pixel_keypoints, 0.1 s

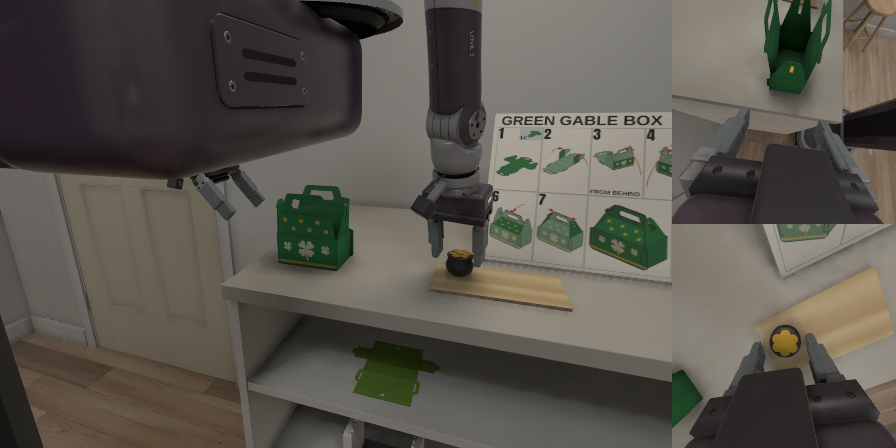R 205 47 634, 18 85 51, 81 17 -56, 60. L -187 -38 760, 64 77 -1, -35 28 -89, 94. Base. Camera 290, -2 -95 -30

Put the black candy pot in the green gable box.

R619446500598534498642548502 L369402500 B500500500
